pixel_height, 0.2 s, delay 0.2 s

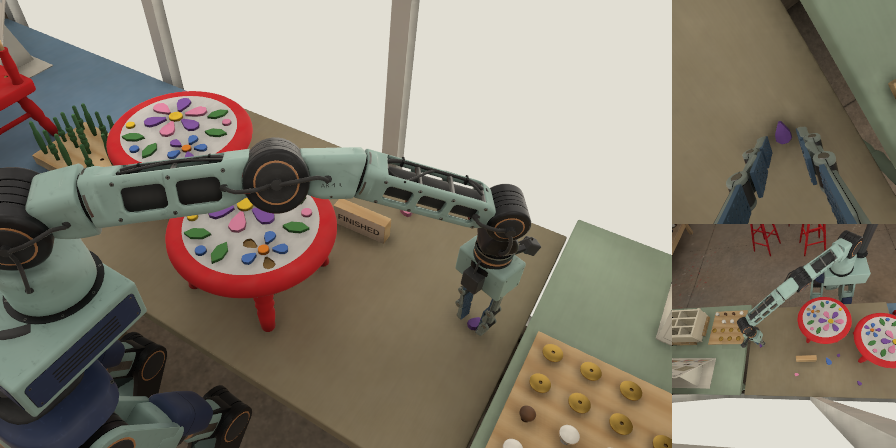R 253 881 588, 0 100 0, 63 0 -78, 36. Base. Camera 917, -1 73 69, 100 1 0

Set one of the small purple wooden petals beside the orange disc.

R473318029500499500500 B500500500
